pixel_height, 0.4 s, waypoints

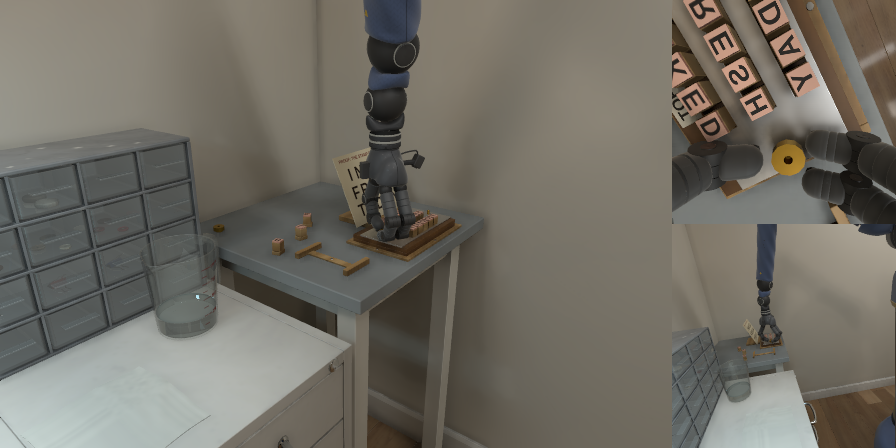R 93 376 916, 2 100 1, 34 1 -94, 28, tips 0 -26 159, 15 24 160, -15 24 160. Base. Camera 409, 0 36 93, 100 1 0

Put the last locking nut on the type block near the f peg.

R358225053500521500499t500500500i500501500m500499500 B500500500
